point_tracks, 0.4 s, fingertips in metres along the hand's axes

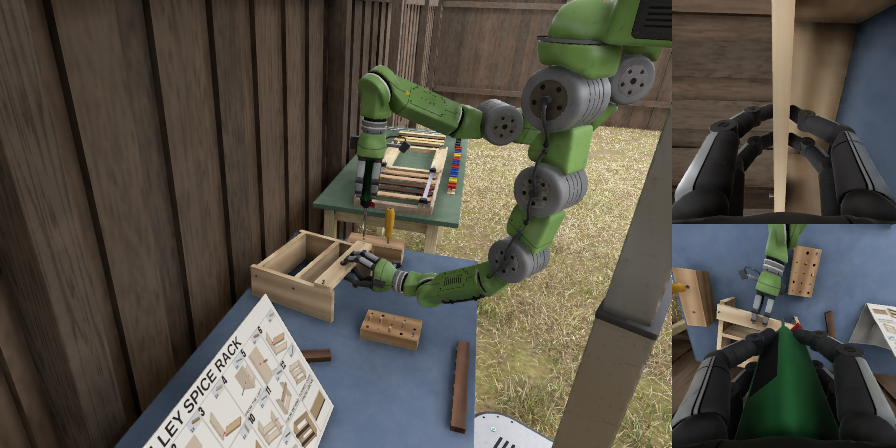R 78 -84 1138, -7 91 42, -15 40 -90, 17, tips 20 -16 144, 18 18 145, -18 18 146, -18 -18 145. L 34 121 1329, -88 -23 42, -3 90 44, 8, tips 18 9 145, 18 -15 146, -18 -15 146, -18 9 145. Base. Camera 790, 3 -90 -43
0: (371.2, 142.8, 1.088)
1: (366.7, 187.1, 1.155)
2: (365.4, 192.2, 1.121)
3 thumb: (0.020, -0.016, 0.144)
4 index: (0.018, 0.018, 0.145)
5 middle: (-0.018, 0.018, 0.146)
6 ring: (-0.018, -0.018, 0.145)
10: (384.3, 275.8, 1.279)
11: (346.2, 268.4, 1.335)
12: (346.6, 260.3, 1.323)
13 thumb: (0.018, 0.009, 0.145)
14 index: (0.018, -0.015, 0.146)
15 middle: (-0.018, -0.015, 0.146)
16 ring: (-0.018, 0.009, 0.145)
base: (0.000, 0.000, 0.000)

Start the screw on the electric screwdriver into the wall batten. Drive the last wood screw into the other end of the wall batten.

0: (393.2, 174.3, 1.061)
1: (386.9, 219.3, 1.120)
2: (389.3, 223.0, 1.100)
3 thumb: (0.019, 0.012, 0.129)
4 index: (0.018, -0.024, 0.119)
5 middle: (-0.018, -0.024, 0.120)
6 ring: (-0.018, 0.023, 0.120)
10: (384.5, 276.0, 1.279)
11: (346.5, 267.6, 1.333)
12: (346.7, 261.8, 1.324)
13 thumb: (0.018, -0.021, 0.125)
14 index: (0.018, 0.032, 0.113)
15 middle: (-0.018, 0.031, 0.113)
16 ring: (-0.018, -0.031, 0.114)
